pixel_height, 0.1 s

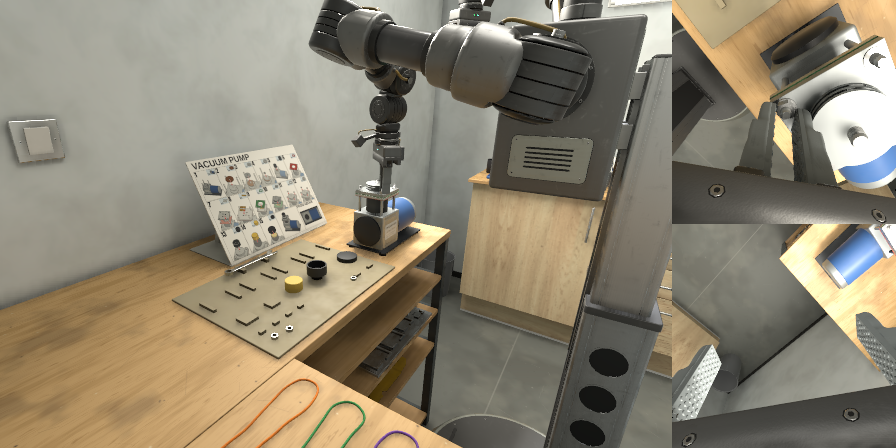R 376 -88 1179, -1 100 0, -91 -1 -41, 110. L 133 254 995, 0 100 0, -16 0 99, 15. Base. Camera 444, 0 34 94, 100 0 0

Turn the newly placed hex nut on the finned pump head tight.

L384188190500500500485 B500500500
